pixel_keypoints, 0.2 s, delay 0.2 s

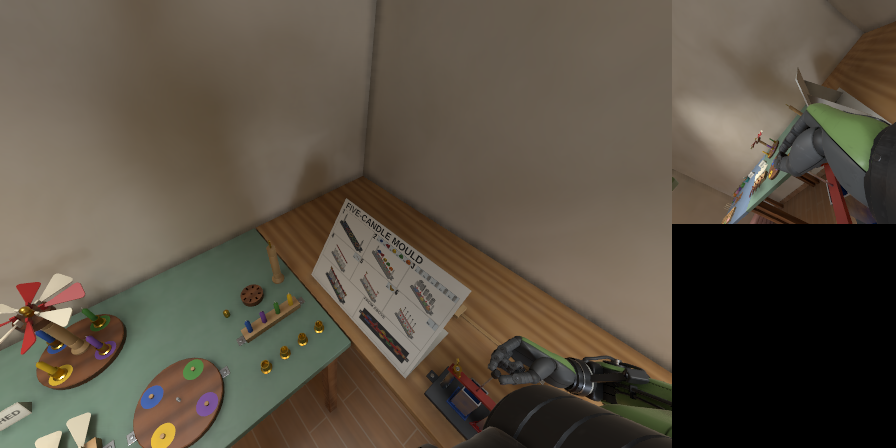R 310 280 516, -91 25 -32, -41 -61 68, 1, tips 15 36 125, 16 60 126, 6 44 67, -10 38 59. Base. Camera 1563, 0 -72 -69

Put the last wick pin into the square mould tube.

R695694543658735552652724543t501507498i501494498m500500500r500500500 B500500500
